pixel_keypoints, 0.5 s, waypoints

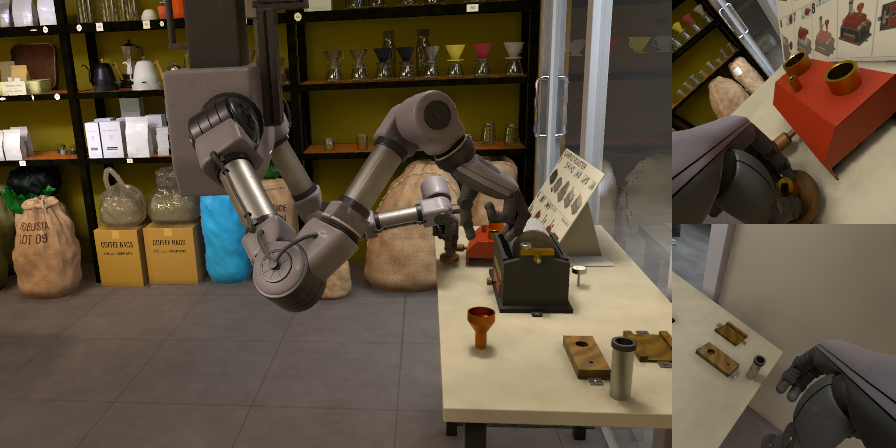R 251 12 1089, 4 93 37, 100 -3 -5, 44, tips 15 17 124, 23 77 125, 5 77 125, -11 40 66, -27 38 59. L 330 75 1930, 5 96 27, -38 27 -88, 14, tips 15 -31 124, 22 -59 126, 5 -59 125, -12 -41 57, -27 -38 53. Base. Camera 662, -5 -96 -27

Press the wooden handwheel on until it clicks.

R675434564640506600691505598t500486500i501513500m500513500r500500500l500500500 L612449469618513463620511456t503478492i499513495m500508495r500498498l500500499 B500500500
